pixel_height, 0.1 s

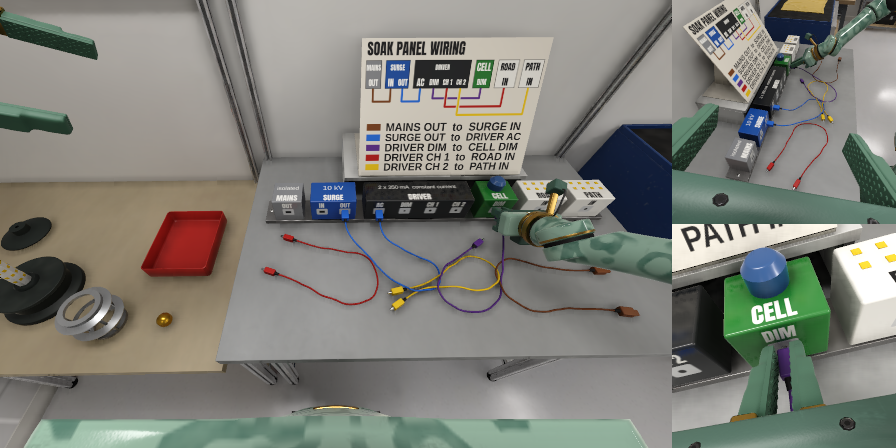R 408 504 434, 3 58 82, 100 -1 -2, 12. L -287 132 299, 89 39 23, 16 22 -96, 110. Base. Head 0 52. Camera 565, 0 79 62, 100 0 0

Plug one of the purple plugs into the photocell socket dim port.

R498208061502500500488 L070080432500500500500
